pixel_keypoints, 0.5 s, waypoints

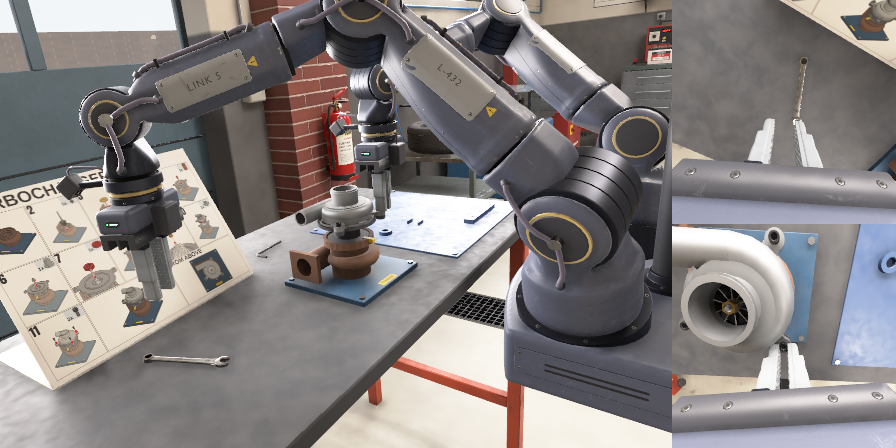R 89 -39 901, 10 94 31, 50 -32 81, 8. L -237 82 638, 10 94 32, 21 -34 92, 22. Base. Camera 394, -10 -94 -32

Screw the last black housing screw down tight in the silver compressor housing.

R542374502545471497547464507 L303462500 B500500500
